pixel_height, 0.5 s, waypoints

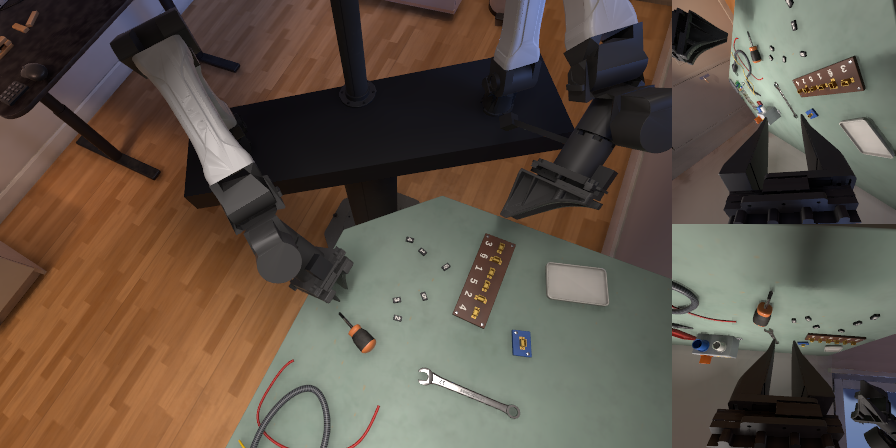R -98 647 156, 60 70 -38, 53 1 85, 23. L 199 584 262, -48 58 -66, 59 77 24, 44. Camera 738, -14 90 40, 99 16 0

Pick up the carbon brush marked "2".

R380312050501472497500 L502235143509491522497
